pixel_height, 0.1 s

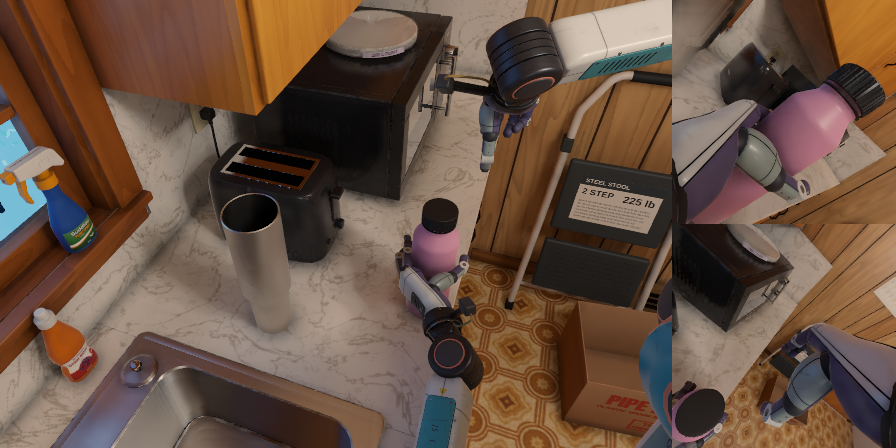R 221 459 637, 0 100 0, 29 0 96, 80, tips 15 0 122, 24 95 122, 6 96 123, -9 32 78, -19 32 70. L 155 670 605, 48 1 88, 88 0 -48, 89, tips 15 4 122, 22 -104 119, 4 -97 123, -13 -97 120, -29 -102 98. Camera 809, -3 70 71, 100 4 0

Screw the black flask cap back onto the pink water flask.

R491143350500500500501t501500500i500500500m500501500r500500500l500500500 L435250139500500500504t500507500i499500499m500491499r500492500l500500500
